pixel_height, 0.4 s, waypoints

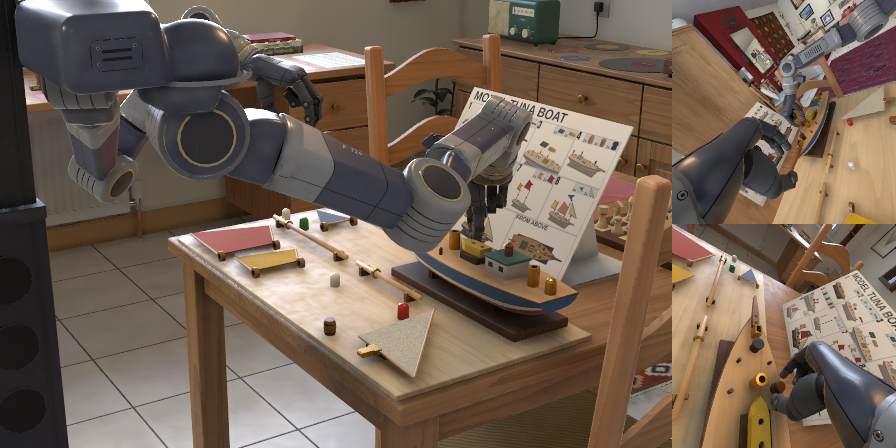R 227 541 1554, 0 100 0, -3 0 100, 14, tips 15 26 124, 15 68 126, 6 43 73, -10 40 66, -21 39 59. L -69 388 1659, 32 94 -11, -89 34 30, 30, tips 15 -24 124, 24 -70 125, 7 -70 126, -10 -40 66, -21 -39 59. Base. Camera 651, 0 32 95, 100 1 0

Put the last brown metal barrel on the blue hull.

R461213143500503500500t500500500i500500500m500500500r500500500l500499501 L296125263500500500499t500499500i500500500m500500500r500500500l500500500 B500500500
